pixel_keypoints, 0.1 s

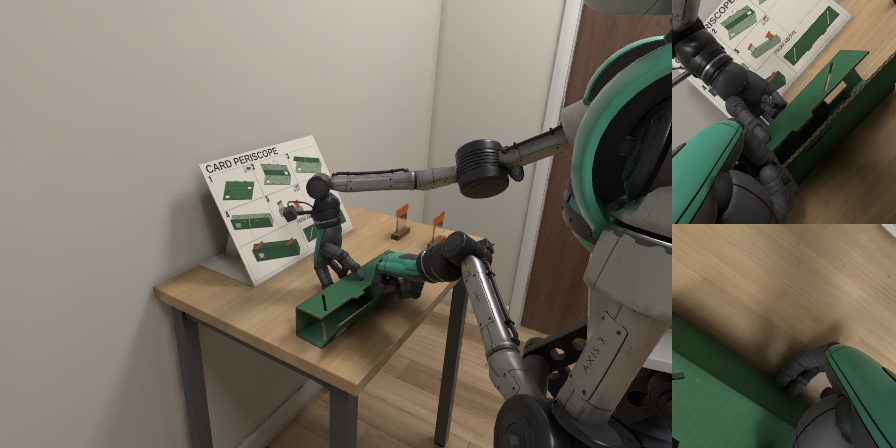R 28 132 966, 62 75 -24, -47 60 64, 60, tips 14 6 124, 24 82 125, 6 81 125, -10 40 67, -19 35 61. L 108 146 897, -26 82 52, 60 55 -58, 0, tips 22 -46 81, 18 -46 124, 6 -43 74, -10 -40 66, -20 -32 66. Base. Camera 530, 1 -93 -38

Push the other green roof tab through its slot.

R478529502519581507504604497t501507500i500500500m500500500r500500500l501500500 L568531508551607507545597507t500500500i500498501m500500501r500500500l500500500 B500500500
